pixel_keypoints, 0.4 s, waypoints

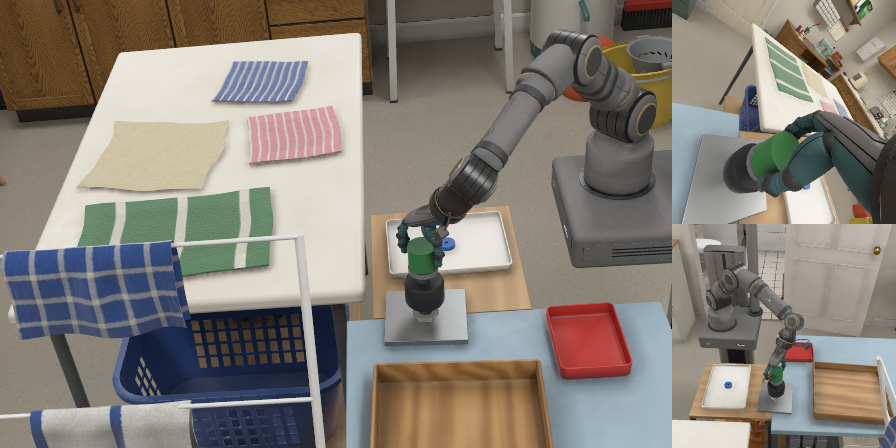R 151 52 1701, 10 81 58, -73 -34 60, 60, tips 13 3 104, 18 75 105, 3 75 105. Base. Camera 1221, -10 -80 -59

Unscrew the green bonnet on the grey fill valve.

R583460500590563497581525504t500500500i500500500m500500500
